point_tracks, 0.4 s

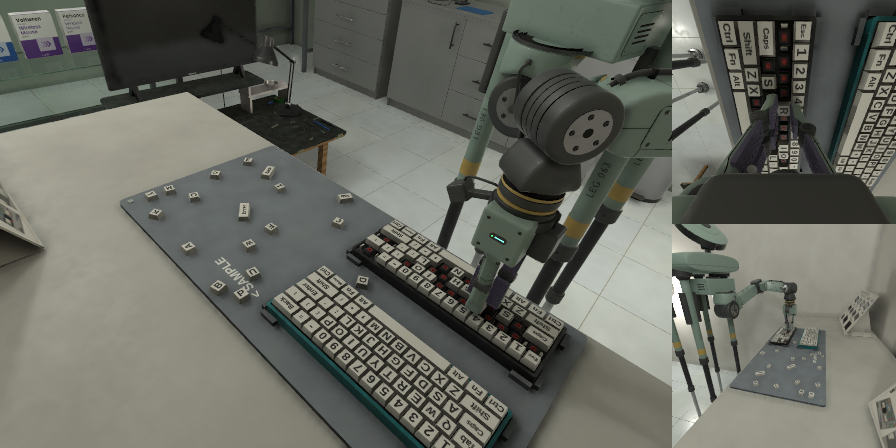R 189 92 521, -8 78 62, -70 40 -59, 15. Camera 440, 8 -78 -62
0: (514.3, 221.7, 0.446)
1: (487.3, 287.1, 0.532)
2: (474.2, 300.9, 0.511)

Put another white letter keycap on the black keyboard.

0: (512.0, 224.9, 0.450)
1: (486.6, 288.2, 0.537)
2: (471.2, 304.4, 0.513)
